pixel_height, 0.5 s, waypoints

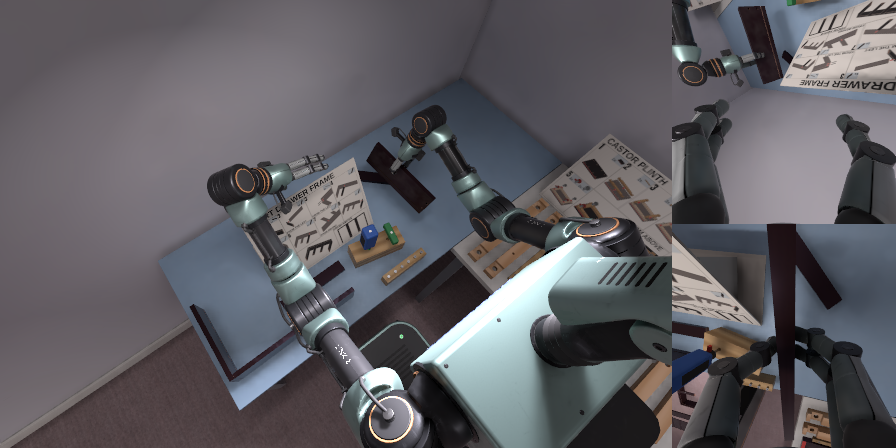R 212 966 636, -21 98 -2, 68 16 71, 8, tips 0 -11 145, 12 14 146, -12 13 146. L -81 733 462, 48 69 54, -76 63 -14, 119, tips 0 69 145, 12 -67 147, -12 -68 147. Base. Camera 1195, 1 91 41, 100 -1 0

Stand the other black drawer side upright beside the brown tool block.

R394194134503491477492t500535476i500470483m500468482 L300174462500500500501t500501500i500500500m500500500 B500500500
